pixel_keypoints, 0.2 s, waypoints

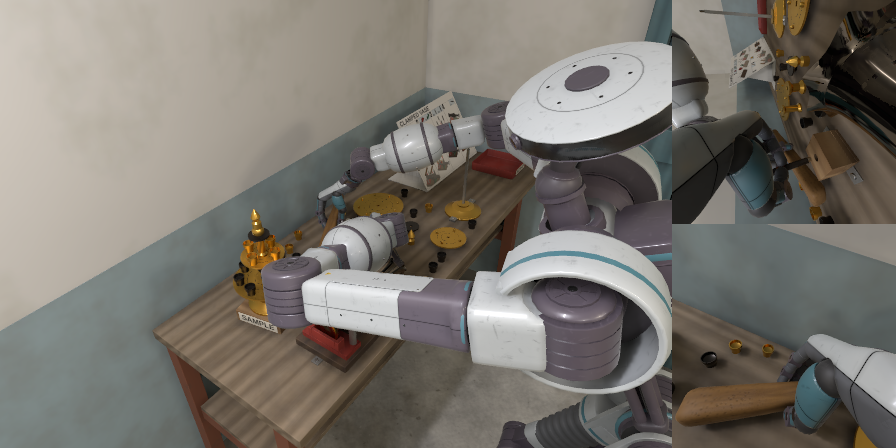R -16 0 1668, 1 95 30, -79 -17 59, 28, tips 3 35 150, 31 79 153, 7 88 156. L 48 38 1509, -73 28 62, -43 51 -74, 0, tips 23 -44 134, 28 -66 136, 9 -56 79. Base. Camera 983, -7 -83 -56

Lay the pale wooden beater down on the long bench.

R494449500498499502491497497t507520495i499489497m500490497 L543503503512523501516516505t503487495i503516488m500500500 B500500500
